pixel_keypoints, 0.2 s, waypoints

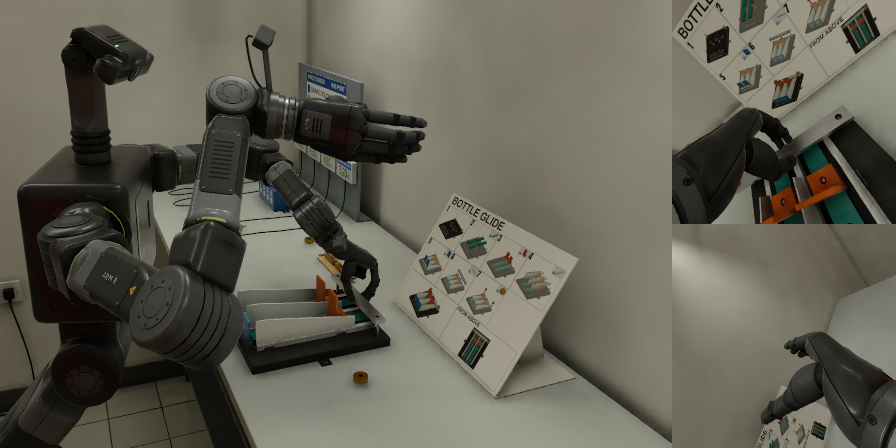R 74 -152 916, 75 -11 65, 64 35 -68, 96, tips 15 -12 123, 21 106 124, 4 106 125, -13 107 122, -28 104 102. L 52 160 1439, -3 94 35, -93 10 -34, 18, tips 16 -30 124, 24 -63 125, 6 -63 125, -10 -42 56, -22 -42 51. Base. Camera 721, 2 -94 -35

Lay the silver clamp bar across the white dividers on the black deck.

R487341500524326500580355500 L524534501517608503527606499t503472489i498514495m500515493r500500500l500500500 B500500500
